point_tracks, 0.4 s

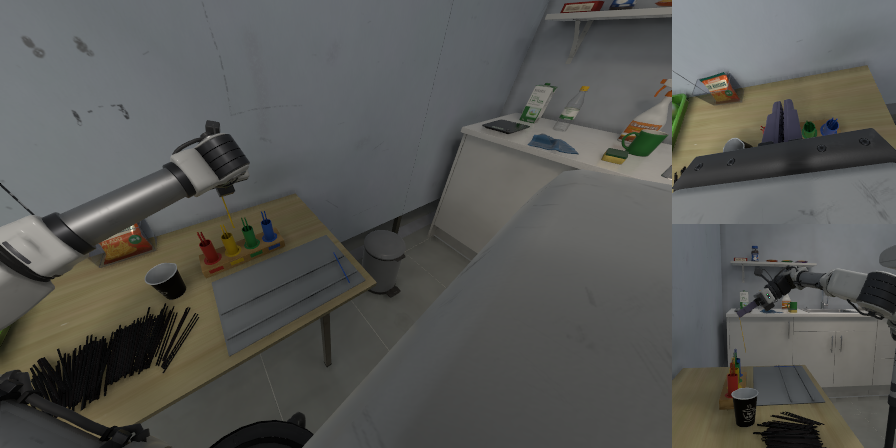R -299 -105 563, -51 1 86, 80 -37 47, 3. Base. Camera 571, 0 -77 -64
0: (218.7, 171.3, 0.459)
1: (211.1, 182.6, 0.557)
2: (220.7, 180.0, 0.568)
base: (0.000, 0.000, 0.000)

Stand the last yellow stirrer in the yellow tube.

0: (210.1, 179.6, 0.462)
1: (201.0, 182.1, 0.555)
2: (209.6, 179.7, 0.565)
